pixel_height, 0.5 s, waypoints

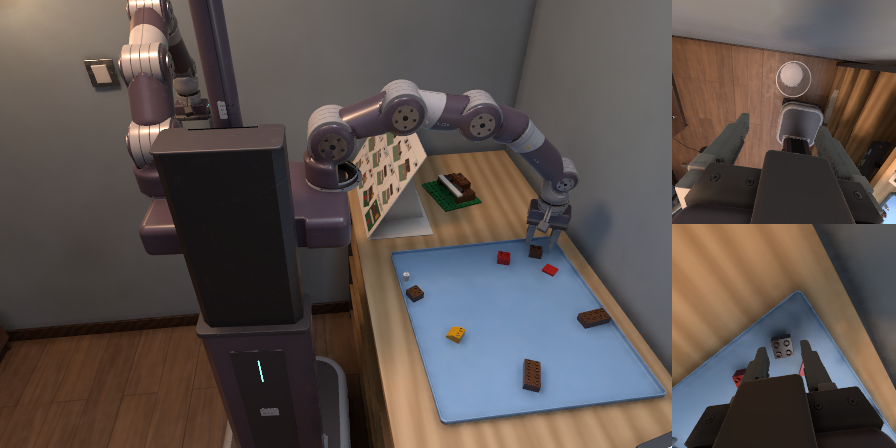R 512 834 966, 4 99 11, 94 0 -34, 46. L -452 689 1332, 0 100 0, 100 0 3, 94. Base. Camera 886, -2 62 79, 100 4 0

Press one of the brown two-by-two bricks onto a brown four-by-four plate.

R536246033500497500500 L198138197
